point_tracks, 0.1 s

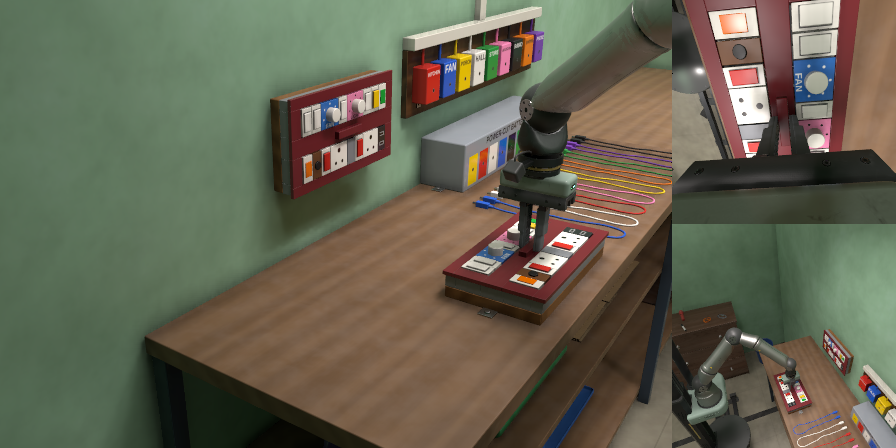R 321 29 1169, 1 92 39, -81 -22 55, 13. Base. Camera 546, -1 -92 -39
0: (537.8, 170.9, 1.122)
1: (540.2, 242.8, 1.160)
2: (520.9, 238.0, 1.178)
base: (0.000, 0.000, 0.000)

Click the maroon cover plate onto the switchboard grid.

0: (537.9, 168.8, 1.121)
1: (536.6, 239.8, 1.162)
2: (524.7, 237.0, 1.173)
